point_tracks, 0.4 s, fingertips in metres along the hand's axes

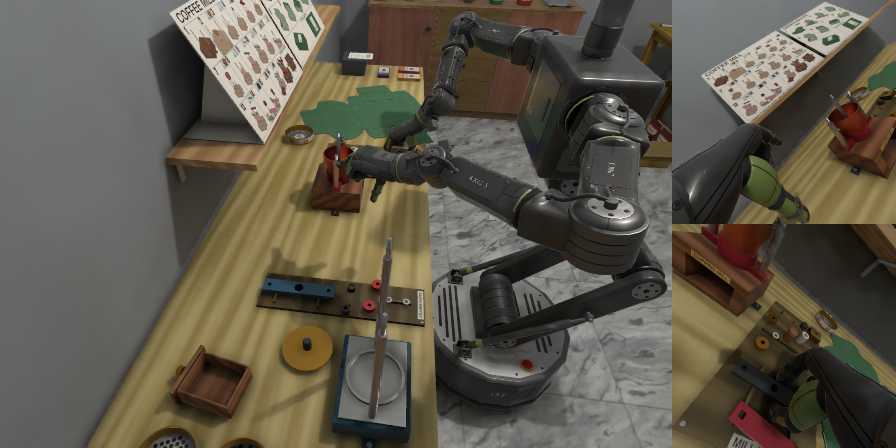R 210 -223 1360, 0 75 66, -98 -13 14, 31, tips 15 23 124, 24 70 126, 7 69 126, -10 40 66, -22 39 60. L 49 -100 933, -39 46 80, 70 71 -6, 65, tips 15 8 124, 15 -101 125, 6 -43 74, -10 -40 66, -21 -39 59. Base. Camera 760, 0 -75 -66
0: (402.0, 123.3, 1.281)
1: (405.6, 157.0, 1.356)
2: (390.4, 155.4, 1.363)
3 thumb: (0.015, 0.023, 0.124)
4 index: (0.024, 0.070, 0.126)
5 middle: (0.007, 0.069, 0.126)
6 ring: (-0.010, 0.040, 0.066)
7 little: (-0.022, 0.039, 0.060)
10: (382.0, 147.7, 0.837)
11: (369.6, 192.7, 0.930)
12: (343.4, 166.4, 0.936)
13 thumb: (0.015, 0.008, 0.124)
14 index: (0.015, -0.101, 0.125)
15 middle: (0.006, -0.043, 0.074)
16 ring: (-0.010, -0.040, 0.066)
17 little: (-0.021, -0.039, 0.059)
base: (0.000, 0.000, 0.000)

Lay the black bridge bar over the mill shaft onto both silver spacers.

0: (401.9, 123.3, 1.281)
1: (403.5, 156.7, 1.357)
2: (392.3, 155.6, 1.362)
3 thumb: (0.015, 0.029, 0.124)
4 index: (0.024, 0.061, 0.126)
5 middle: (0.007, 0.059, 0.126)
7 little: (-0.021, 0.039, 0.060)
10: (381.9, 147.8, 0.837)
11: (369.6, 192.7, 0.930)
12: (343.4, 166.4, 0.936)
13 thumb: (0.015, 0.008, 0.125)
14 index: (0.015, -0.102, 0.125)
